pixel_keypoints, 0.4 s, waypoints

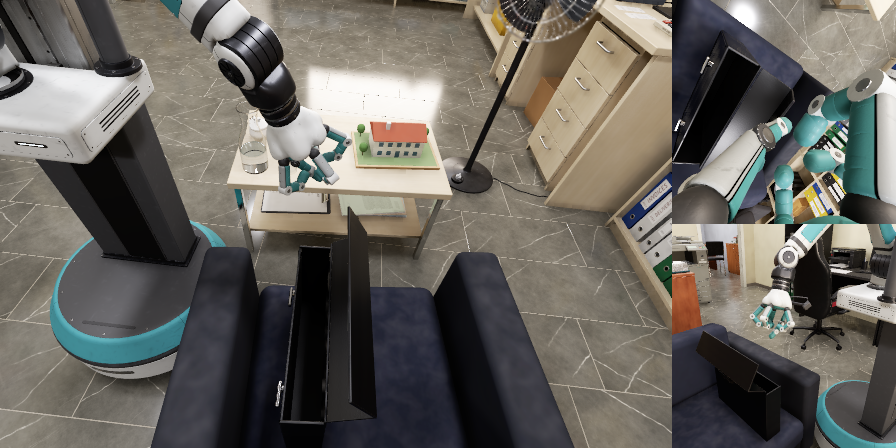R -32 -92 649, 33 52 79, 90 7 -42, 20, tips 0 0 146, 26 -8 108, 16 21 109, -16 22 108, -25 -8 108. Camera 1312, 7 -66 -75

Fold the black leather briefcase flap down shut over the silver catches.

R479403562486477535508472545t500500500i500500500m500500501r500500500l500500501
